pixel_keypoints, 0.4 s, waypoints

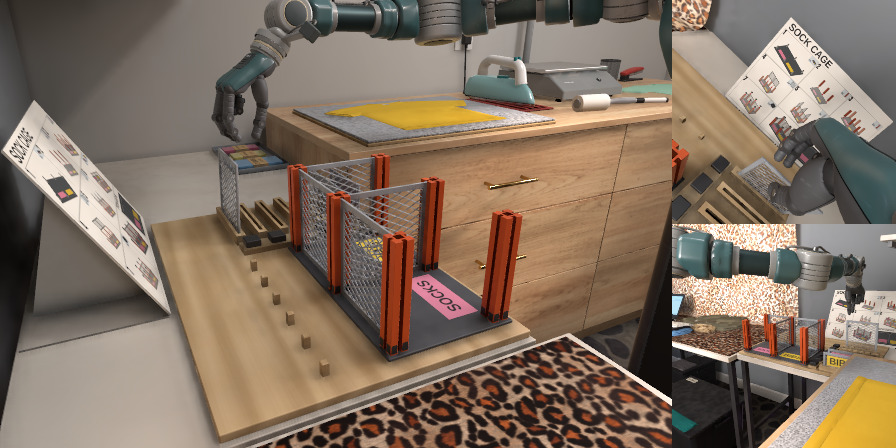R -162 -163 885, 0 93 36, -81 21 -55, 25, tips 15 27 125, 24 66 125, 7 67 125, -10 40 66, -21 39 60. Base. Camera 401, -1 -92 -39

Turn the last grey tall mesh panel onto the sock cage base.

R391261528406362523382364533i500501500m500501500r500500500l500500500 B500500500
